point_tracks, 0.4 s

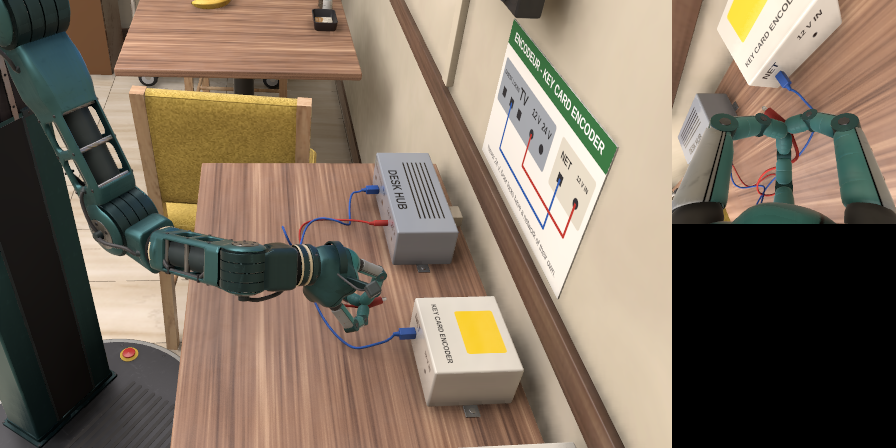R 48 131 1043, 51 49 70, -77 62 12, 1, tips 0 -5 133, 9 5 138, -9 5 138. Base. Camera 855, 7 -78 -62
0: (326.0, 271.3, 0.959)
1: (370.2, 300.5, 1.042)
2: (360.1, 308.4, 1.045)
3: (0.000, -0.005, 0.133)
4: (0.009, 0.005, 0.138)
5: (-0.009, 0.005, 0.138)
base: (0.000, 0.000, 0.000)

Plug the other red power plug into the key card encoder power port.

0: (340.5, 320.1, 0.946)
1: (386.4, 356.9, 1.015)
2: (375.4, 362.5, 1.020)
3: (0.000, 0.002, 0.128)
4: (-0.011, -0.007, 0.120)
5: (0.010, -0.006, 0.121)
